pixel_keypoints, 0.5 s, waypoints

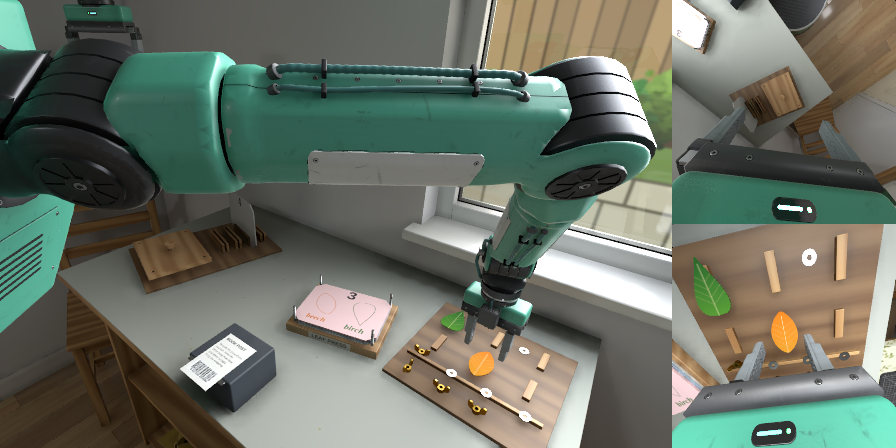R 300 243 753, -2 90 45, 75 30 -58, 58. L -472 -321 794, -2 90 44, -100 -1 -2, 110. Base. Camera 614, 1 -90 -45

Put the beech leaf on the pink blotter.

R657632524 L262174500246271500308273500 B500500500
